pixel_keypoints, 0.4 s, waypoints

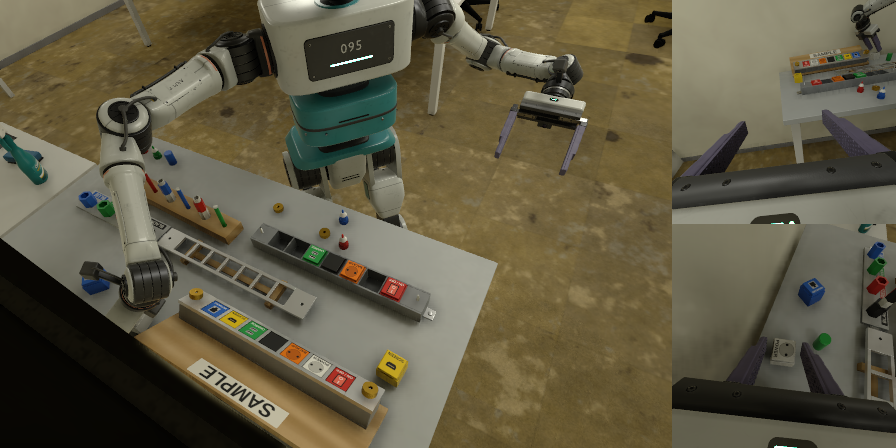R -434 182 817, -53 35 77, 34 -74 57, 58. L 437 -144 879, -45 86 -24, -86 -34 39, 128. Base. Camera 771, -9 -63 -77

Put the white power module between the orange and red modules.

R302615518282656516305608515 L709340500 B500500500
